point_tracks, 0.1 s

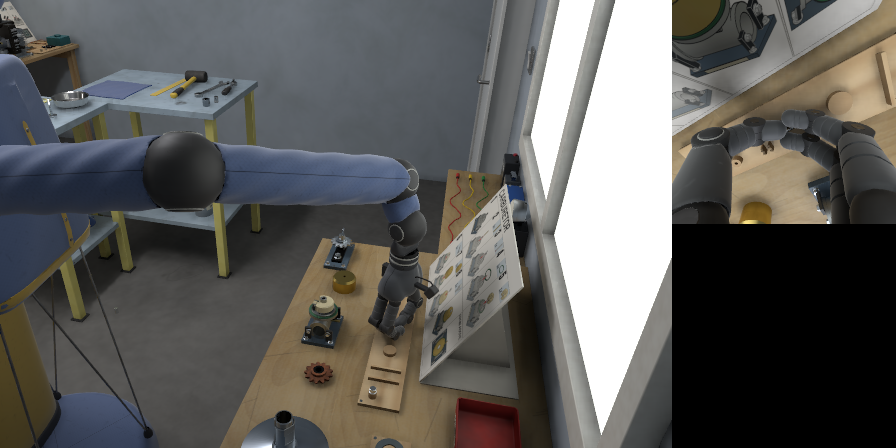R 134 233 1205, -2 87 50, -71 34 -62, 0, tips 0 -9 157, 15 6 159, -15 6 159. Base. Camera 810, 2 -87 -50
0: (400.0, 284.3, 1.145)
1: (398.3, 326.0, 1.211)
2: (392.6, 330.2, 1.198)
3: (0.000, -0.009, 0.157)
4: (0.015, 0.006, 0.159)
5: (-0.015, 0.006, 0.159)
base: (0.000, 0.000, 0.000)

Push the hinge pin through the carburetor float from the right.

0: (400.3, 280.9, 1.139)
1: (398.6, 323.0, 1.205)
2: (393.4, 327.4, 1.192)
3: (0.000, -0.008, 0.156)
